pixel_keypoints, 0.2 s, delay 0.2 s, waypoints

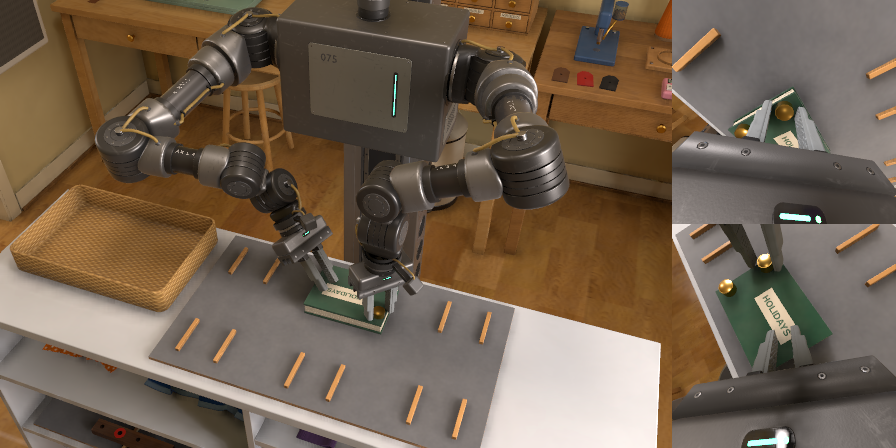R -19 113 1388, 49 85 17, -66 50 -57, 20. L 82 162 1330, 1 75 66, -91 28 -31, 34. Base. Camera 1053, -1 -75 -66

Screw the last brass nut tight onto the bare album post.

R459509501496577502483594502 L544559500540642491543611509 B500500500
